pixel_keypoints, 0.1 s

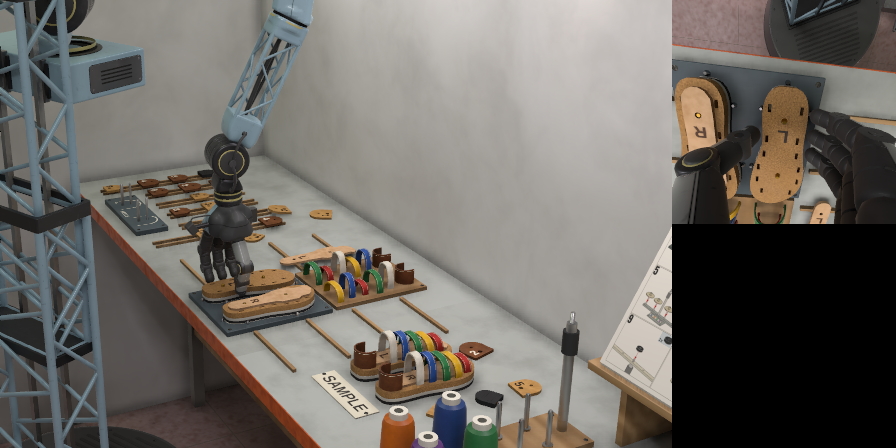R -228 117 2353, 0 93 37, -53 -32 78, 63, tips 0 -44 176, 30 42 178, 0 42 178, -30 42 178. Base. Camera 1020, 1 -93 -36

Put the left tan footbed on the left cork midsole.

R392491497404579496385558499t500495500i500504500m500504500r500504500 B500500500
